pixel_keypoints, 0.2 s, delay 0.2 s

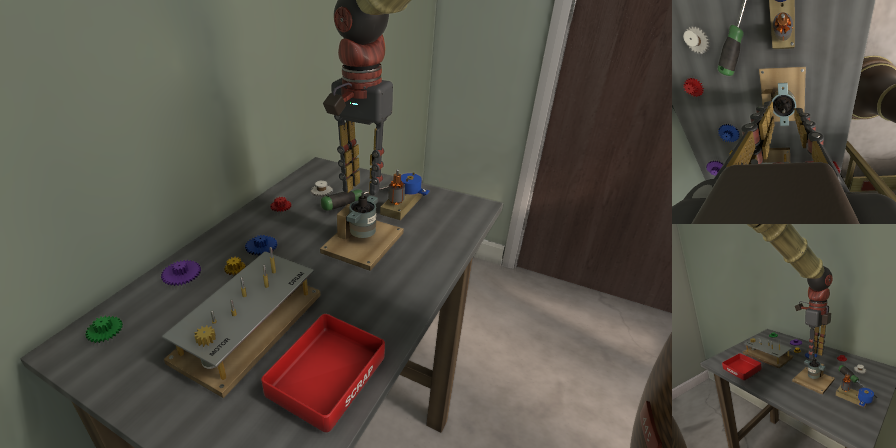R 48 -80 866, 4 84 54, 85 26 -46, 34. Camera 550, -3 -84 -55

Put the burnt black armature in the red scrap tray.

R525364521
